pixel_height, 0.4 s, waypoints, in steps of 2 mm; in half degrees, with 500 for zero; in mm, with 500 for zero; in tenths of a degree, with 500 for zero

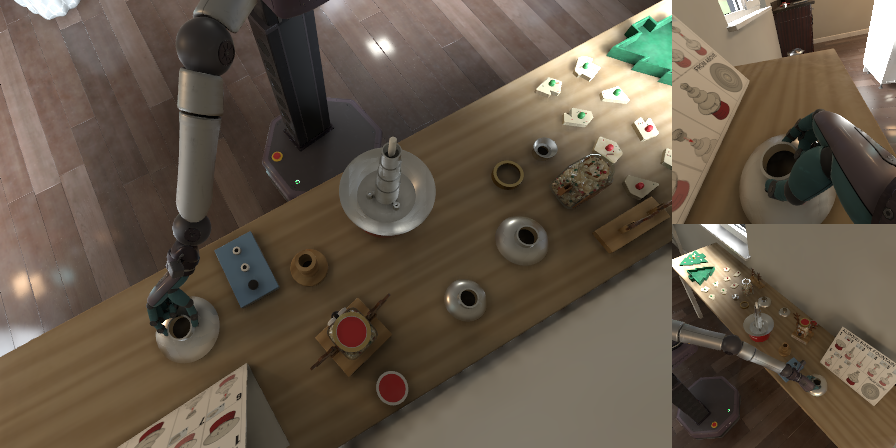R -414 894 75, 22 67 -71, -96 0 -29, 33, tips 15 13 124, 15 78 125, 6 44 71, -10 40 64, -21 39 58. Base. Camera 1776, -6 94 33, 100 7 0

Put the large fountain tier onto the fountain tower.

R173324454501499500485t502523496i503477495m500500495r500500495l500500497
